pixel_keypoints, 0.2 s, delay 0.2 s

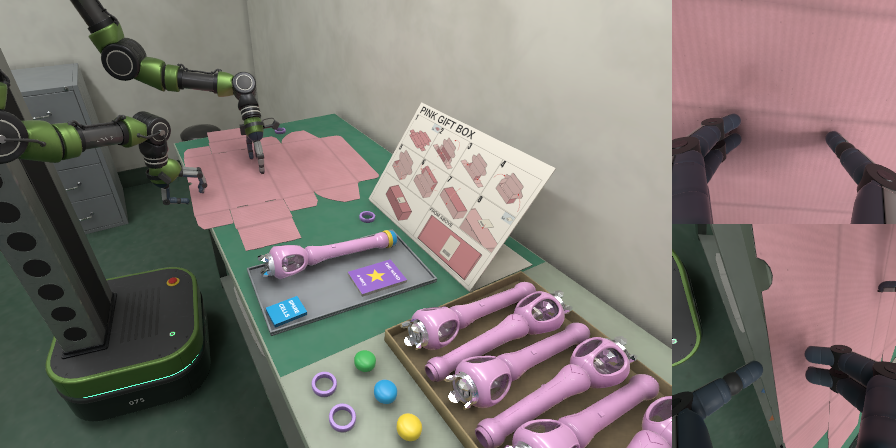R -414 -81 1192, 53 54 65, 76 -64 -9, 40, tips 0 -29 130, 12 28 131, -12 28 131. L -259 -207 1336, 0 81 59, 37 55 -75, 92, tips 0 55 146, 12 -54 146, -12 -54 146. Base. Camera 628, 0 -81 -58

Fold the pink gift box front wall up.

R332419502357465502370448503t500500500i500499500m500499500 L417358505425421501418398507t500500500i500500500m500501501 B500500500
